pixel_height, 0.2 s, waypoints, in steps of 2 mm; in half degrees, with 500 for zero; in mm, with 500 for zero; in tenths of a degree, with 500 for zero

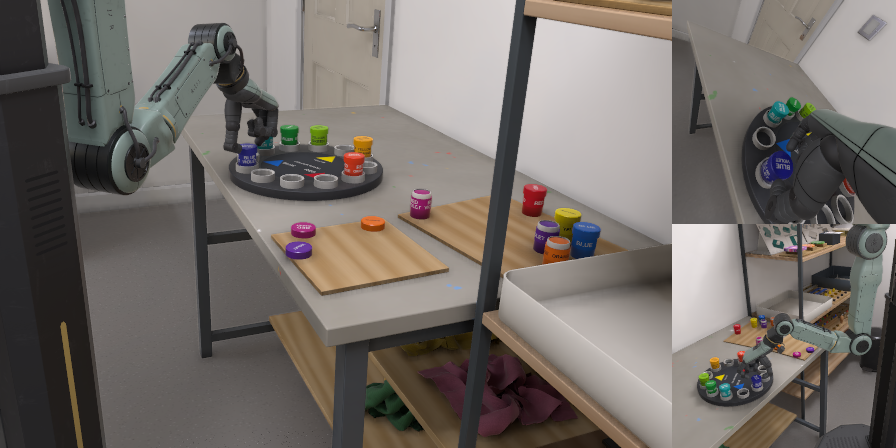R -169 405 1363, 0 100 0, 53 0 85, 33, tips 21 21 132, 21 91 133, 8 53 84, -13 48 76. Base. Camera 1273, 1 39 92, 100 -3 0

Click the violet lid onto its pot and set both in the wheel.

R254144443500501500499t500501499i501500500m500499505r500500503 B500500500
